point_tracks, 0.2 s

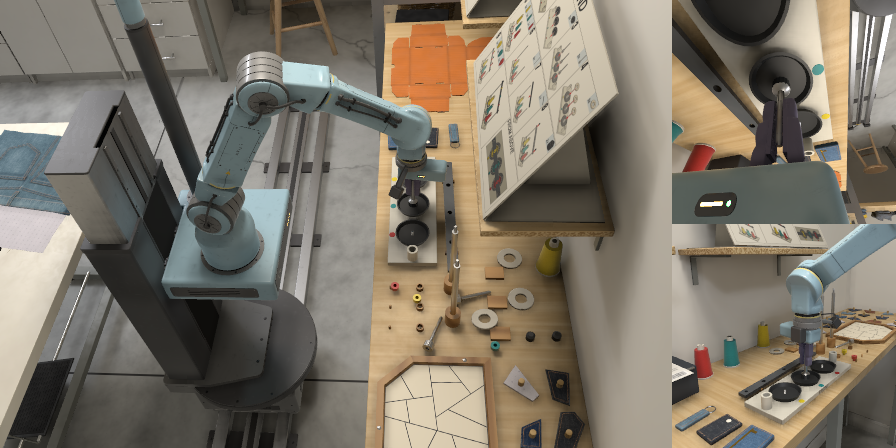R 176 -80 1470, 10 64 77, -97 -11 21, 7. Base. Camera 1169, -10 -63 -77
0: (410.2, 151.2, 1.378)
1: (416.3, 189.0, 1.467)
2: (404.9, 187.9, 1.473)
base: (0.000, 0.000, 0.000)

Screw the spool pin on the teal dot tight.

0: (410.4, 150.7, 1.379)
1: (414.2, 189.8, 1.466)
2: (407.1, 186.3, 1.475)
